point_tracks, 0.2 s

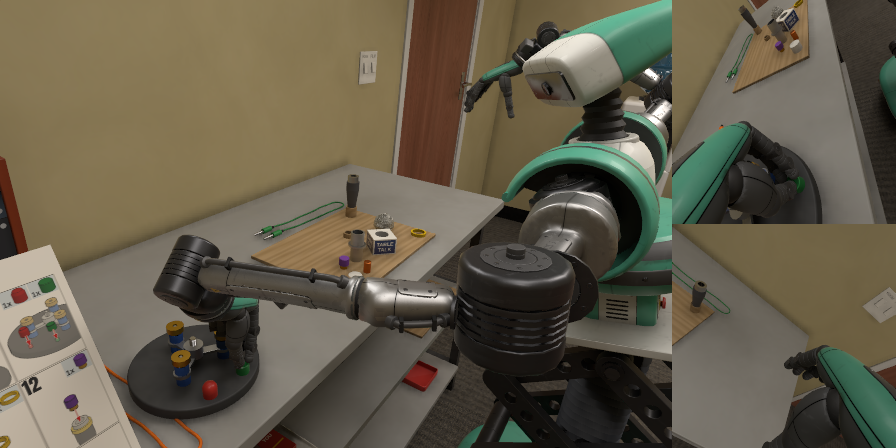R 413 -305 1233, -4 92 40, -82 -26 51, 96, tips 15 -12 123, 21 106 124, 4 106 125, -13 107 122, -28 104 102. L -137 192 667, -3 92 39, -15 38 -91, 0, tips 14 -38 124, 24 -51 125, 6 -55 126, -10 -41 60, -21 -40 54. Base. Camera 496, 4 -92 -40
0: (496.3, 62.9, 1.185)
1: (509.9, 112.8, 1.204)
2: (467.3, 107.0, 1.263)
3: (0.015, -0.012, 0.123)
4: (0.021, 0.106, 0.124)
5: (0.004, 0.106, 0.125)
6: (-0.013, 0.107, 0.122)
7: (-0.028, 0.104, 0.102)
10: (236.8, 283.3, 0.619)
11: (238.6, 359.2, 0.657)
12: (243.3, 350.1, 0.676)
13: (0.014, -0.038, 0.124)
14: (0.024, -0.051, 0.125)
15: (0.006, -0.055, 0.126)
16: (-0.010, -0.041, 0.060)
17: (-0.021, -0.040, 0.054)
base: (0.000, 0.000, 0.000)

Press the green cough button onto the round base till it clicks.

0: (496.4, 62.5, 1.185)
1: (510.0, 112.5, 1.203)
2: (467.4, 106.6, 1.262)
10: (236.2, 280.8, 0.617)
11: (238.2, 357.0, 0.655)
12: (242.9, 348.1, 0.673)
13: (0.017, -0.057, 0.116)
14: (0.021, -0.043, 0.121)
15: (0.005, -0.044, 0.120)
16: (-0.010, -0.041, 0.059)
17: (-0.022, -0.040, 0.054)
